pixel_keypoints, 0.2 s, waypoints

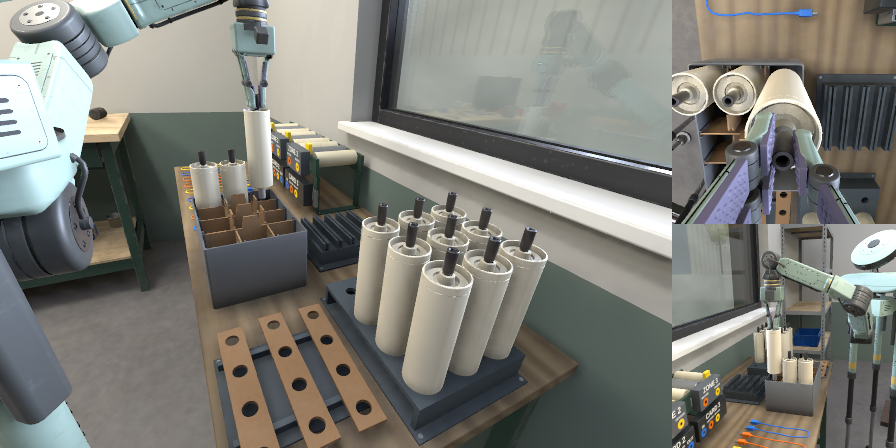R -185 -288 732, -5 89 45, 89 -16 42, 12. Base. Camera 403, 5 -90 -44

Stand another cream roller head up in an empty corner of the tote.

R417233506416321509424321502 B500500500
